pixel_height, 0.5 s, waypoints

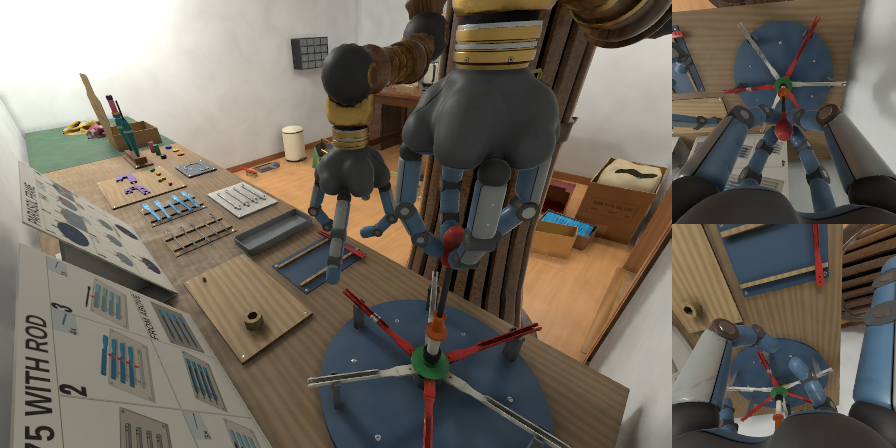R 18 331 491, 0 100 0, 97 0 -25, 28, tips 0 -24 163, 144 0 160, 0 24 162, -146 0 157. L 125 206 278, 0 100 0, 99 0 -11, 19, tips 0 19 178, 19 0 179, 0 -20 178, -19 0 178. Base. Camera 484, -2 53 85, 100 5 0

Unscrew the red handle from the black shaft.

R352234153500501500499t500500500i503500497m500500500r500500500 L454243278500385500486t500487492i478500487m500520489r522500487 B500500500
